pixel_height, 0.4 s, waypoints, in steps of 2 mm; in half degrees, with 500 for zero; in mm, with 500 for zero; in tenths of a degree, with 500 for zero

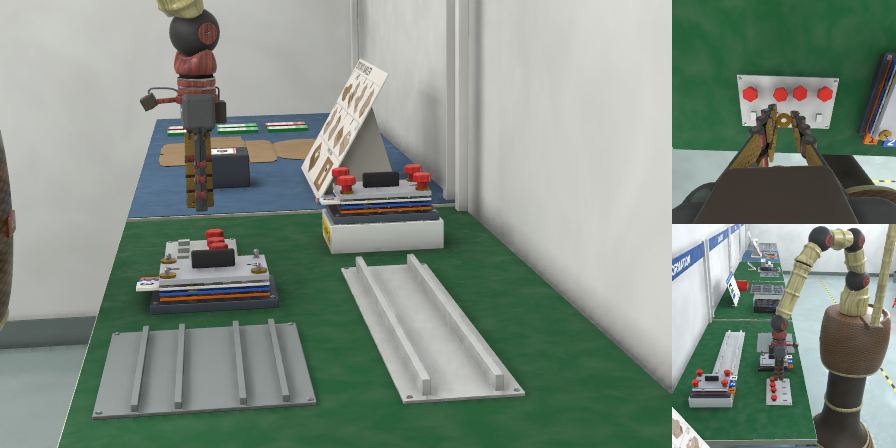R -238 373 1861, -2 100 1, 19 1 -98, 21. Base. Camera 1277, -1 22 97, 100 2 0

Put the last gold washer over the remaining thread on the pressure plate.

R228214452499506499490 B500500500
